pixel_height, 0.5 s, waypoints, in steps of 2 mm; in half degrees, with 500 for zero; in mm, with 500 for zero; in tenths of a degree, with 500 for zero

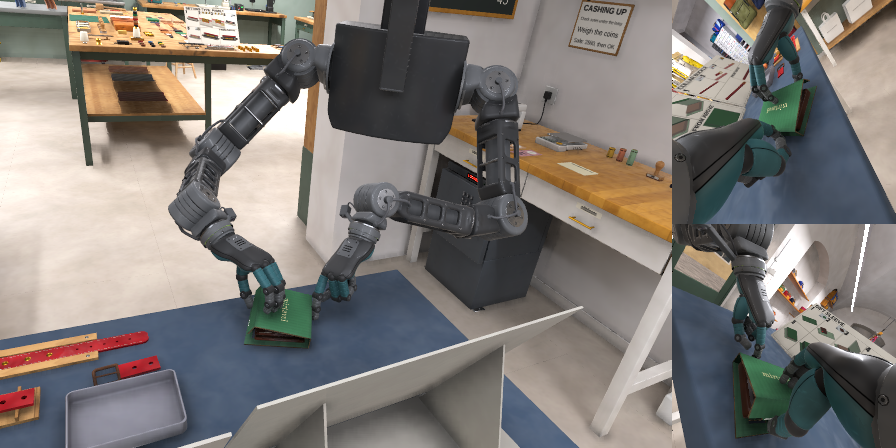R -77 552 752, 29 92 -26, 80 -38 -47, 49, tips 14 14 125, 21 77 125, 4 79 125, -13 78 122. L 72 580 802, 15 98 -14, 65 1 76, 0, tips 33 -78 94, 28 -108 122, 5 -40 64, -10 -38 59. Base. Camera 1471, 5 45 89, 99 -11 0

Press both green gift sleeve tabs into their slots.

R269303457503499497478t510522496i500500500m500497501r500501500 L338303445500502500500t500500500i508490494m500500501r500500500 B500500500
